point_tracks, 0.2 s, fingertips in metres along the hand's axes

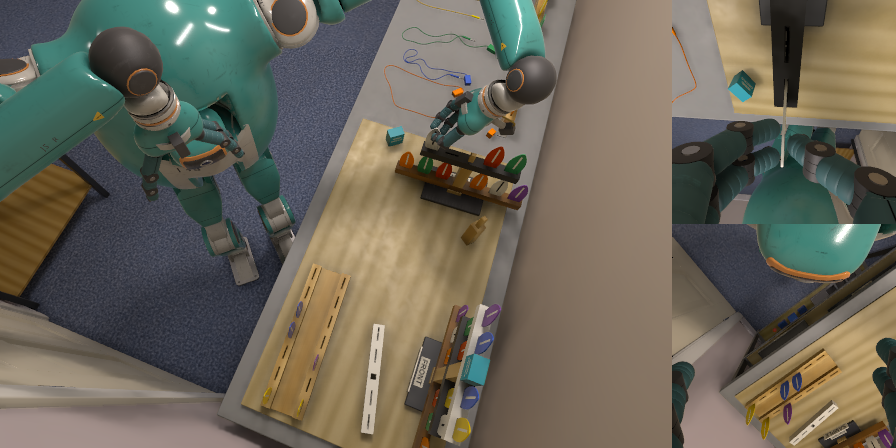R -225 -87 688, 1 37 93, 82 -53 21, 126, tips 0 -75 146, 12 74 147, -12 74 147. L 210 -187 886, -39 15 91, -37 88 -30, 5, tips 0 11 146, 12 -11 147, -12 -10 147. Base. Camera 985, -1 -37 -93
0: (164.9, 123.8, 0.576)
1: (151.0, 192.0, 0.673)
2: (233.0, 145.0, 0.703)
3 thumb: (0.000, -0.075, 0.146)
4 index: (0.012, 0.074, 0.147)
5 middle: (-0.012, 0.074, 0.147)
10: (478.7, 108.2, 0.777)
11: (436.2, 135.9, 0.882)
12: (439.9, 126.1, 0.890)
13 thumb: (0.000, 0.011, 0.146)
14 index: (0.012, -0.011, 0.147)
15 middle: (-0.012, -0.010, 0.147)
base: (0.000, 0.000, 0.000)

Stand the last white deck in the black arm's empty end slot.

0: (164.7, 123.7, 0.576)
1: (150.9, 191.9, 0.673)
2: (232.9, 144.9, 0.703)
10: (481.5, 99.4, 0.746)
11: (435.6, 134.3, 0.847)
12: (442.0, 115.8, 0.861)
13 thumb: (0.000, 0.022, 0.145)
14 index: (0.012, -0.021, 0.147)
15 middle: (-0.012, -0.021, 0.147)
